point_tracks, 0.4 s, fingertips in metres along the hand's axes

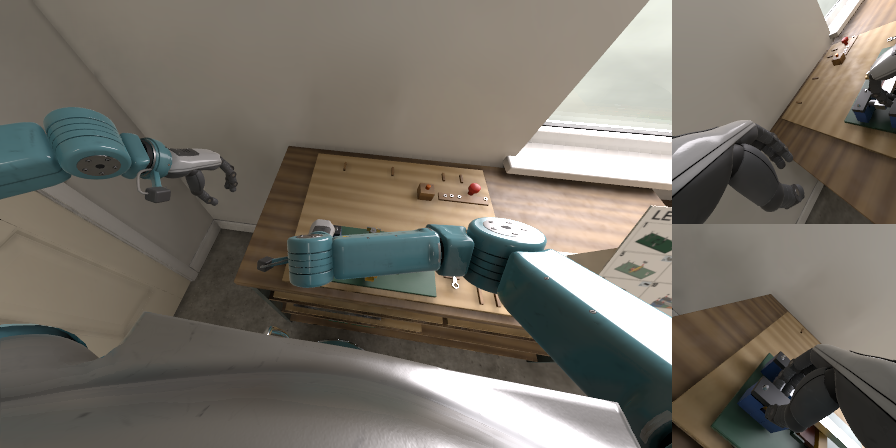R -36 66 552, 0 53 85, 15 -84 53, 21, tips 15 27 125, 24 63 125, 7 63 125. L -258 -70 503, 0 53 85, -49 74 -46, 33, tips 15 -23 124, 23 -70 126, 7 -71 126. Base. Camera 587, 0 -53 -84
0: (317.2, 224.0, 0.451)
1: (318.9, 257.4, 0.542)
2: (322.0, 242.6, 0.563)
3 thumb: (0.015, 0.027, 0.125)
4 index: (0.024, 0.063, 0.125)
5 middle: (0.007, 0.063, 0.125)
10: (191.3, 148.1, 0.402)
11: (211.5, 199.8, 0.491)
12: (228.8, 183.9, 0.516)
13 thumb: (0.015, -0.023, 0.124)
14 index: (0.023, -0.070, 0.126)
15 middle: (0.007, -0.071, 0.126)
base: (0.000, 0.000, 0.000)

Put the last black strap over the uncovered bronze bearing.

0: (317.4, 225.9, 0.456)
1: (319.6, 256.0, 0.551)
2: (321.6, 246.6, 0.564)
3 thumb: (0.017, 0.046, 0.119)
4 index: (0.023, 0.054, 0.123)
5 middle: (0.006, 0.055, 0.123)
10: (191.3, 148.2, 0.402)
11: (211.5, 199.8, 0.491)
12: (228.7, 183.9, 0.516)
13 thumb: (0.015, -0.022, 0.124)
